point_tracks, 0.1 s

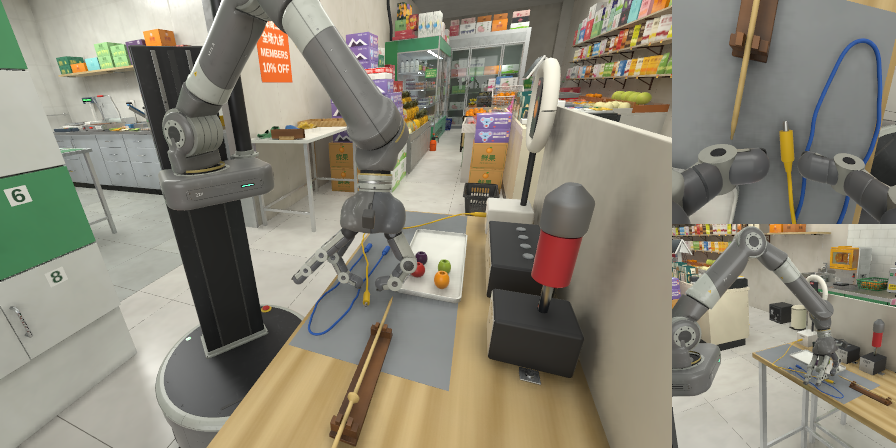R 60 114 572, -4 99 15, -97 -8 23, 21, tips 0 -23 158, 30 125 157, 0 21 160, -30 125 157. Camera 1159, -6 -92 -39
0: (371.5, 220.7, 0.554)
1: (379.0, 287.1, 0.567)
2: (356.6, 284.4, 0.577)
3: (0.000, -0.023, 0.158)
4: (0.030, 0.125, 0.157)
5: (0.000, 0.021, 0.160)
6: (-0.030, 0.125, 0.157)

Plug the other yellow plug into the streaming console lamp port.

0: (369.6, 223.4, 0.556)
1: (377.0, 289.1, 0.571)
2: (356.5, 287.2, 0.578)
3: (0.000, -0.022, 0.157)
4: (0.030, 0.123, 0.159)
5: (0.000, 0.015, 0.158)
6: (-0.030, 0.123, 0.159)
